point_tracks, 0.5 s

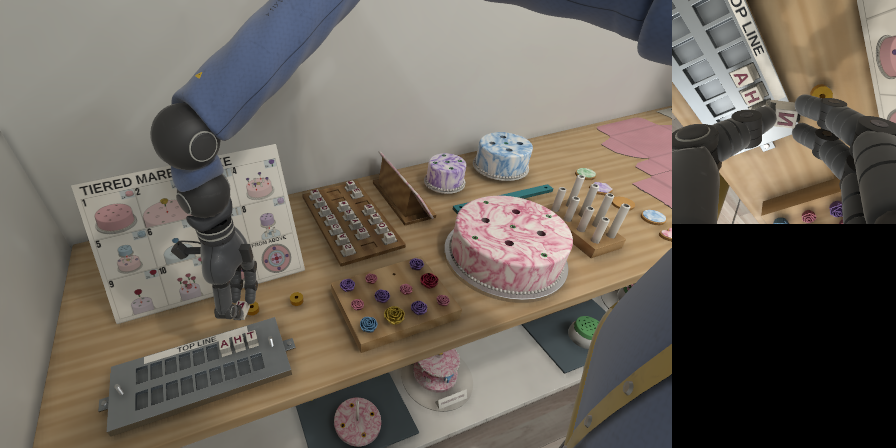R -187 152 797, 5 76 65, 11 -65 75, 16, tips 0 -19 177, 15 19 178, -15 19 178. Camera 1563, -3 -77 -64
0: (224.1, 258.2, 0.719)
1: (235.3, 309.5, 0.784)
2: (240.6, 294.6, 0.811)
3: (0.000, -0.019, 0.177)
4: (0.015, 0.019, 0.178)
5: (-0.015, 0.019, 0.178)

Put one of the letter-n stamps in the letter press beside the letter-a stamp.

0: (189.2, 296.2, 0.697)
1: (207.1, 341.6, 0.769)
2: (204.6, 333.0, 0.783)
3: (0.000, -0.013, 0.175)
4: (0.015, 0.015, 0.176)
5: (-0.015, 0.014, 0.176)
